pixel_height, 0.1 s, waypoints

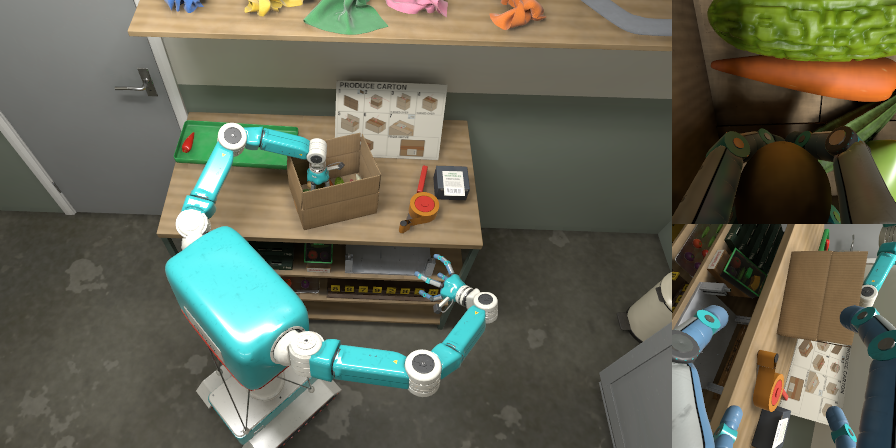R 297 1476 754, -63 37 68, 33 -67 67, 110, tips 0 -62 123, 62 0 123, 0 62 123, -62 0 124. L -65 1596 1181, 0 100 0, 87 0 -49, 5, tips 0 11 120, 6 0 118, 0 -7 119, -6 0 119. Base. Camera 1642, 0 84 54, 100 0 0

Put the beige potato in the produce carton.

R429274166500500499501t500500500i500500500m500501501r500500500 L320186038500500500506t500503500i504500500m500496500r496500500 B500500501
